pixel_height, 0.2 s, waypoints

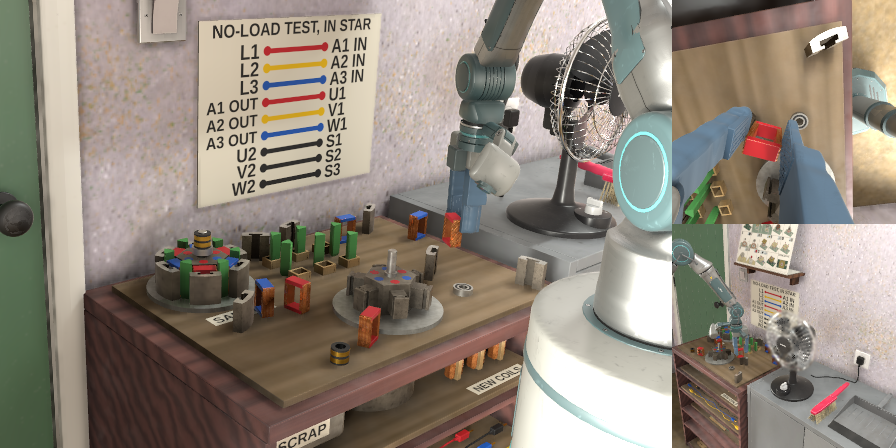R 251 483 1385, 0 100 1, 29 1 -96, 37. Camera 604, 2 34 94, 100 -6 0

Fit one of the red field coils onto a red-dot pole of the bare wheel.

R459230117500481500491
